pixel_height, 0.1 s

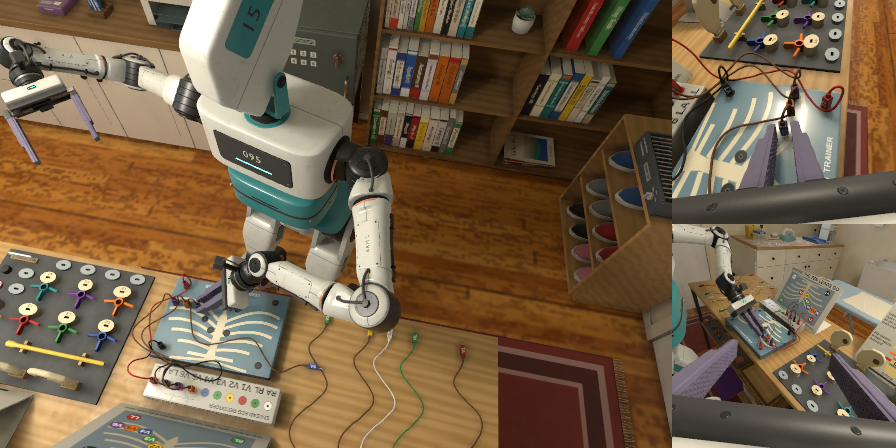R -630 793 711, 50 44 -75, -83 0 -56, 128. L -329 1089 433, -71 69 -11, -17 -1 99, 20. Base. Camera 1145, 2 84 53, 100 -2 0

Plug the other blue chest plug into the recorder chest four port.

R065146353 L204302063 B500500500
